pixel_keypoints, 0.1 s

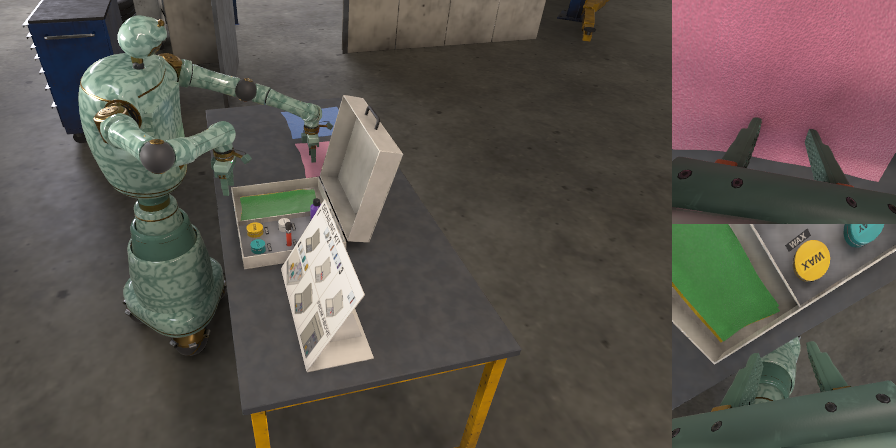R -379 -130 1771, -2 79 62, -9 61 -79, 54. L -106 -304 2253, -1 79 61, 19 60 -78, 54. Base. Camera 1160, 1 -79 -61

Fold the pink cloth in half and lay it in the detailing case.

L475363501 B500500500
